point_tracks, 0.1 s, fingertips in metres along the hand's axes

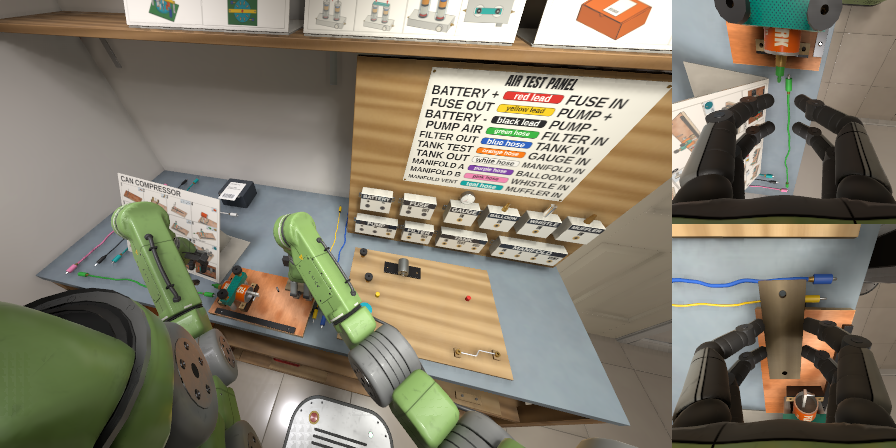R -87 186 705, 1 68 73, -19 72 -66, 39, tips 18 -28 147, 18 27 147, -18 27 146, -18 -28 146. L -411 144 672, -7 59 80, -19 78 -59, 22, tips 19 19 147, 18 -19 147, -18 -19 147, -18 19 146. Base. Camera 744, 0 -67 -74
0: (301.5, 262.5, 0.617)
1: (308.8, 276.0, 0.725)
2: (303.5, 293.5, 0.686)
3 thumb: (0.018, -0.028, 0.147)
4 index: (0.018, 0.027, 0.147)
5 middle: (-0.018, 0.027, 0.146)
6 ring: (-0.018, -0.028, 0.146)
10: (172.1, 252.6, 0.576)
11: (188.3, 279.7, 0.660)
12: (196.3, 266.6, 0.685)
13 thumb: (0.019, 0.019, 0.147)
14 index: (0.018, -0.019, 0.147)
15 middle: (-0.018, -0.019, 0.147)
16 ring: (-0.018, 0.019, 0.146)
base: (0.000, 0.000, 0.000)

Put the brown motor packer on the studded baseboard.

0: (286.3, 263.4, 0.627)
1: (294.9, 278.4, 0.730)
2: (290.1, 291.3, 0.701)
3 thumb: (0.018, -0.017, 0.144)
4 index: (0.018, 0.010, 0.142)
5 middle: (-0.018, 0.011, 0.142)
6 ring: (-0.018, -0.011, 0.142)
10: (172.2, 252.7, 0.576)
11: (188.3, 279.8, 0.660)
12: (196.4, 266.7, 0.685)
15 middle: (-0.018, -0.018, 0.147)
16 ring: (-0.018, 0.019, 0.147)
